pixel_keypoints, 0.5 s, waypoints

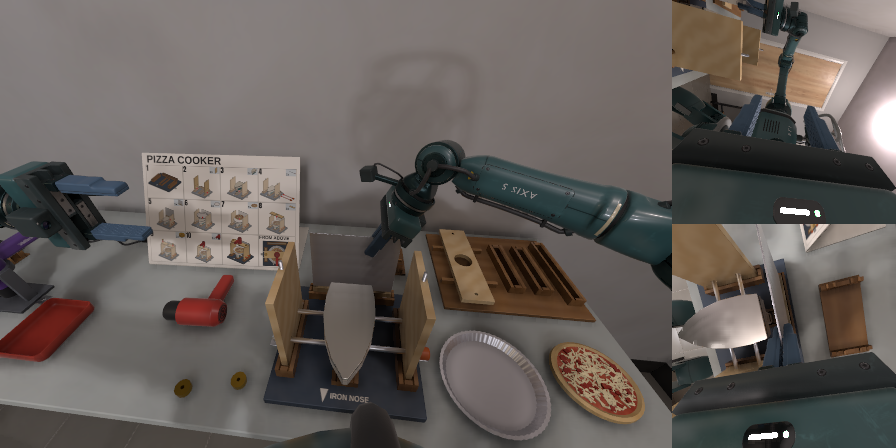R 71 49 520, -42 69 59, 11 -61 78, 2. L -272 -15 339, 99 7 -8, 1 -79 -62, 60. Base. Camera 1297, 0 -79 -61

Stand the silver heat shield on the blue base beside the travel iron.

R569471502534546489534527514 L209472498 B500500500
